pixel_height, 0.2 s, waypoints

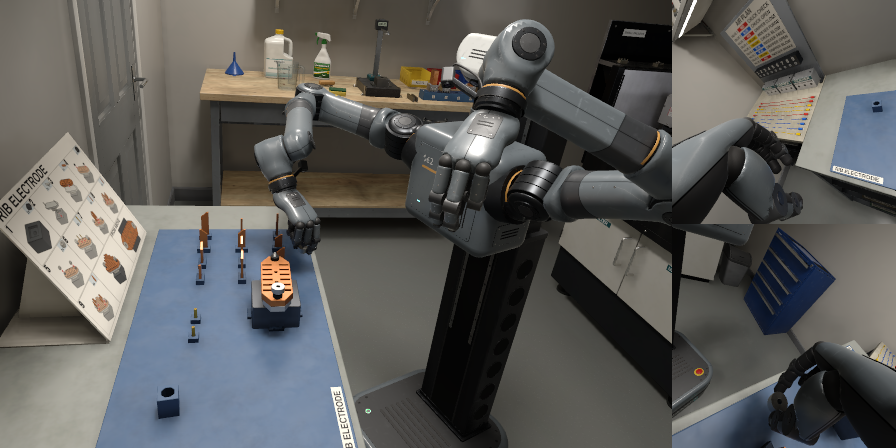R -27 580 1014, 0 100 0, 66 0 -75, 8, tips 16 29 123, 25 63 125, 6 44 65, -13 41 57. L 180 274 603, 1 100 0, 52 -1 86, 35, tips 17 -21 124, 26 -72 125, 6 -72 124, -13 -40 67. Base. Camera 650, 4 45 89, 100 -9 0

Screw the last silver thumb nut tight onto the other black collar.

R296237104500500500492t502509498i499491497m500500499r500500500 L452211375500500500501t500500500i500500500m500500500r500500500 B500500500
